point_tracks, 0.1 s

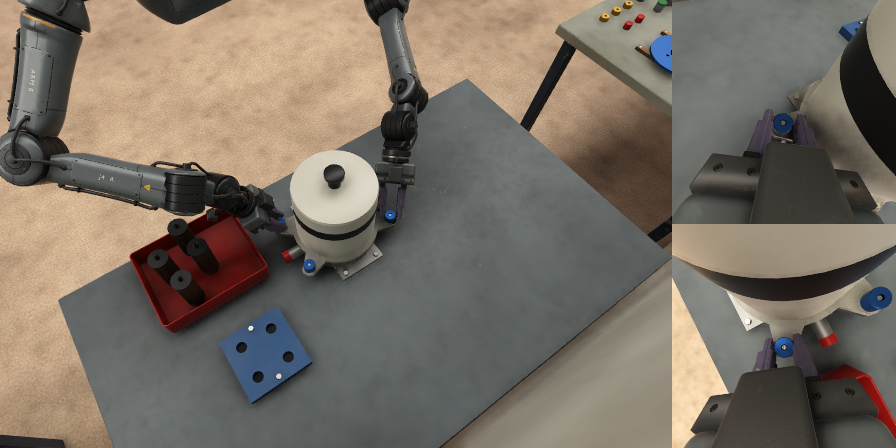R -139 -5 1058, 48 30 83, 27 84 -46, 27. L 132 -27 1067, -8 98 16, -99 -9 6, 31. Base. Camera 994, -1 -48 -88
0: (245.4, 204.4, 0.959)
1: (275.5, 212.9, 1.069)
2: (279.6, 229.2, 1.047)
10: (394.3, 162.5, 1.047)
11: (378.7, 211.0, 1.068)
12: (399.9, 212.9, 1.065)
base: (0.000, 0.000, 0.000)

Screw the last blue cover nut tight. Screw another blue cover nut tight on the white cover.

0: (245.3, 204.4, 0.959)
1: (276.5, 217.4, 1.063)
2: (278.3, 224.5, 1.054)
10: (394.4, 162.5, 1.048)
11: (385.1, 211.6, 1.068)
12: (393.5, 212.4, 1.067)
base: (0.000, 0.000, 0.001)
